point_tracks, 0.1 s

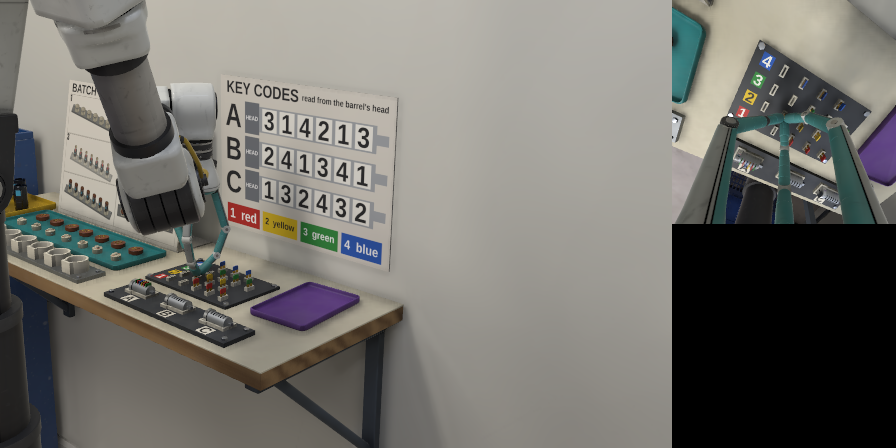R -248 79 1449, -3 96 29, 77 21 -61, 0, tips 0 -7 199, 5 4 199, -5 4 199. Camera 524, 3 -96 -28
0: (195.1, 202.7, 1.414)
1: (192.8, 266.1, 1.455)
2: (200.2, 268.7, 1.443)
3: (0.000, -0.007, 0.199)
4: (0.005, 0.004, 0.199)
5: (-0.005, 0.004, 0.199)

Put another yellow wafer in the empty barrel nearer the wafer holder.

0: (194.5, 195.0, 1.407)
1: (192.2, 258.9, 1.447)
2: (199.7, 261.6, 1.435)
3: (0.000, 0.002, 0.197)
4: (-0.002, -0.001, 0.196)
5: (0.002, -0.002, 0.196)
